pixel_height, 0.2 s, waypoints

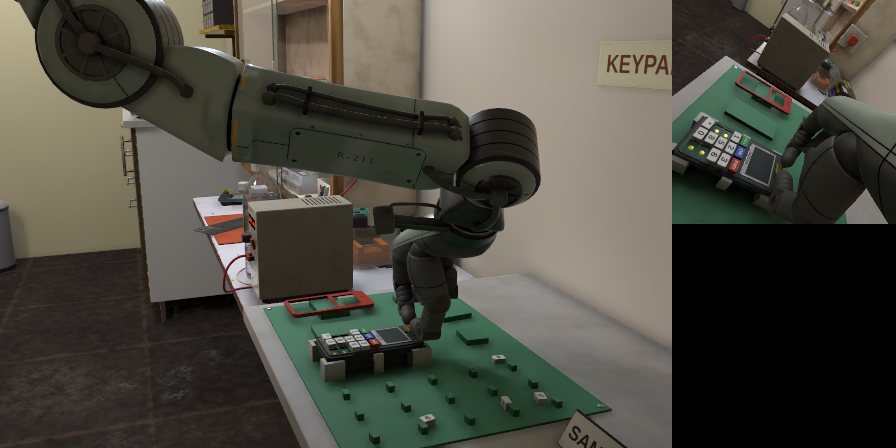R 91 313 693, -4 100 5, -18 -6 98, 0, tips 22 42 129, 25 69 130, 8 53 78, -13 50 69. Base. Camera 342, 0 26 97, 100 1 0

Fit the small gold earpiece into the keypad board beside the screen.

R415331026499499503501t501503499i501497498m500500500r500500500
